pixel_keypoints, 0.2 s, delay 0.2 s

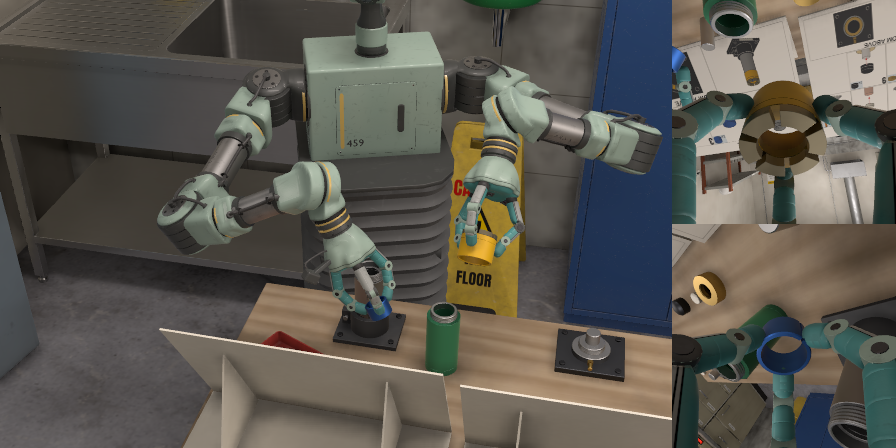R 68 137 1629, 44 85 29, -18 -23 96, 34, tips 0 -25 144, 22 12 145, -22 12 145. L 237 34 1566, -25 94 -22, 97 26 2, 51, tips 0 33 145, 29 -17 146, -30 -17 146. Camera 1151, -2 -83 -55

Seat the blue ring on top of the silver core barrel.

R512458486538555498532544489t500522489i470483480m530483481 L655428500657535500624521500t500483494i470511487m528514487
